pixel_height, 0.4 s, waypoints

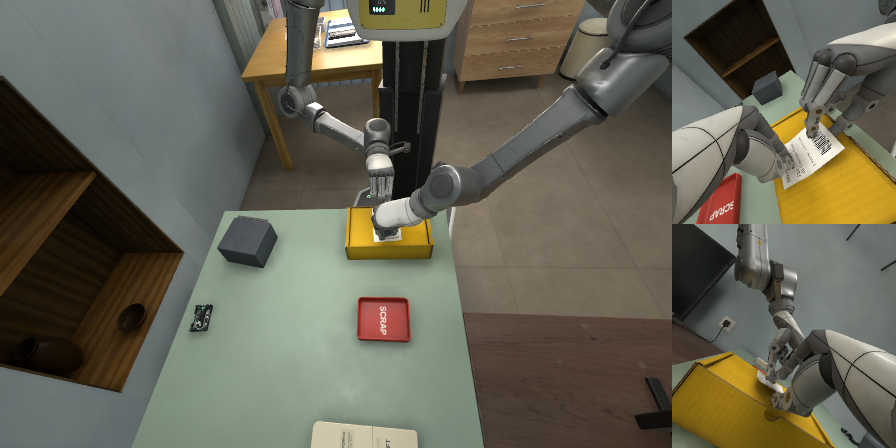R 47 621 518, -3 69 -72, -3 -72 -69, 13, tips 15 29 135, 17 68 136, 7 48 80, -11 44 71. L 44 635 445, -4 99 10, 100 5 -6, 0, tips 18 -46 133, 18 -55 135, 7 -48 68, -11 -47 60. Base. Camera 715, -11 79 60, 99 14 0

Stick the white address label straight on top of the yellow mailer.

R386204092500500500497t501503500i500500500m500500500r500500499 L388233073500500500500t504470485i507533482m500500500r500500500 B500500500
